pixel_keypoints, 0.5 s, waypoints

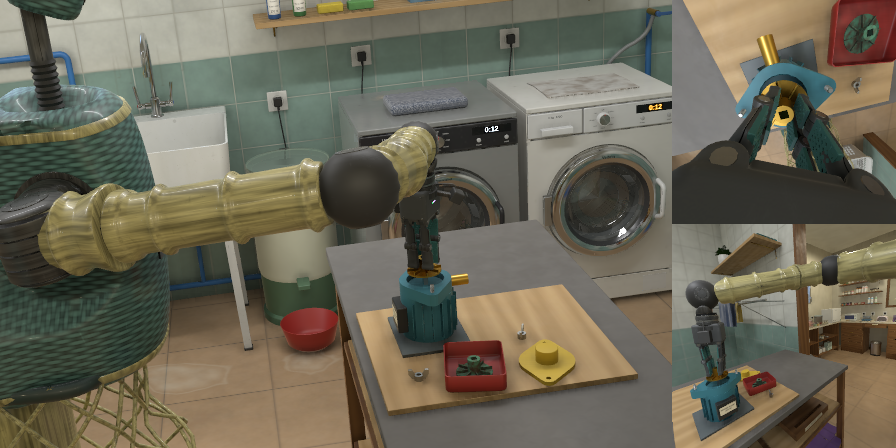R 172 64 1880, 9 93 36, -44 36 -82, 21. Camera 934, -9 -93 -36

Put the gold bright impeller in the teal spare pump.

R583465501589547496585553506
